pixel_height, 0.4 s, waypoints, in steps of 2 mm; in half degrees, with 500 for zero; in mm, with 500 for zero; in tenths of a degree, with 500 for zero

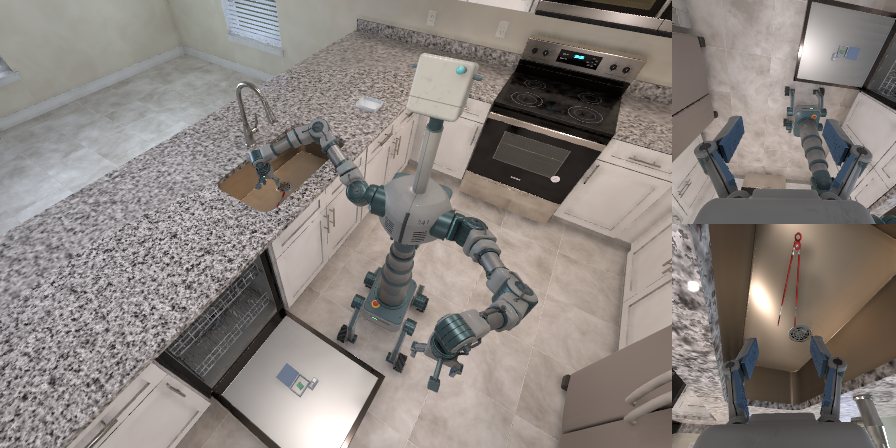R -345 1129 1237, 10 95 28, -98 4 22, 66. L 263 911 267, 0 100 0, -88 1 47, 96. Base. Camera 2086, 0 76 65, 100 0 0

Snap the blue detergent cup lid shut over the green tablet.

R272186513464463488500 L431362588500500500500 B500500500
